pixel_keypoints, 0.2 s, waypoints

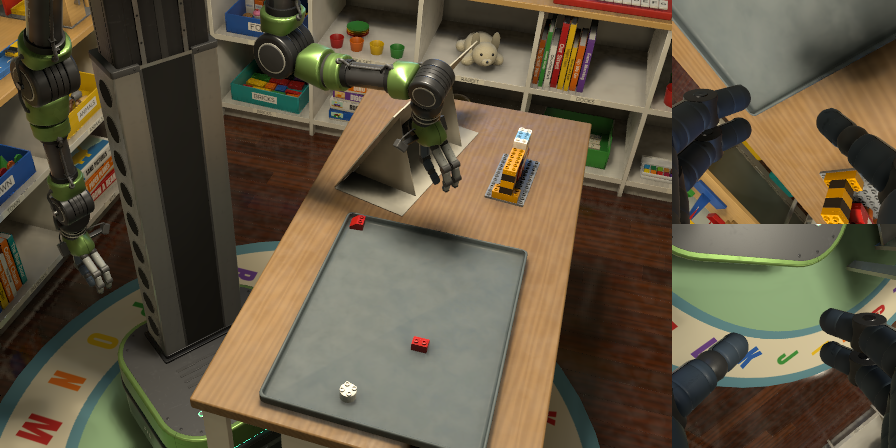R -578 143 1911, 27 87 41, 69 12 -72, 45, tips 0 -32 145, 12 30 147, -12 30 147. L 226 -93 1681, 31 87 38, -40 -24 88, 41, tips 0 30 146, 12 -29 146, -12 -28 147. Base. Camera 1989, 1 -76 -65

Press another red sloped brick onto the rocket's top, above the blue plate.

R242523500255583501269590499t500499500i500500500m500500500 L577353493581423497584440501t500500500i500500500m500501500 B500500500
